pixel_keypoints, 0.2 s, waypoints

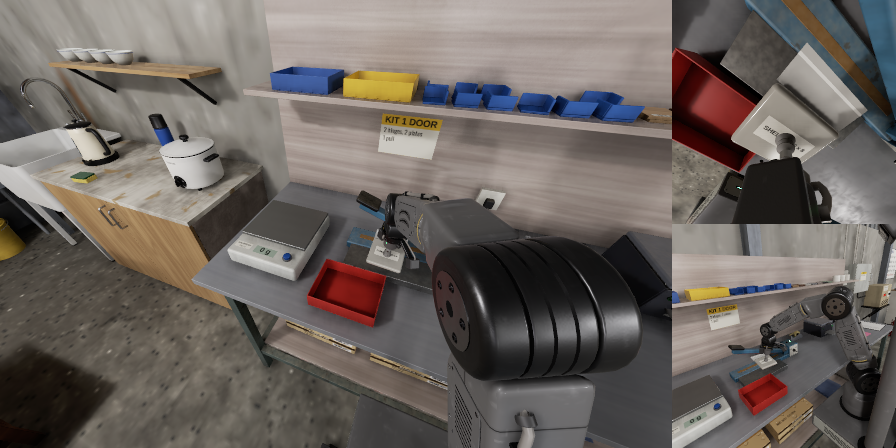R 148 87 681, -1 60 80, 84 -43 33, 0. Base. Camera 644, 0 -75 -66

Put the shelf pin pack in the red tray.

R550500394537537418543535415 B500500500
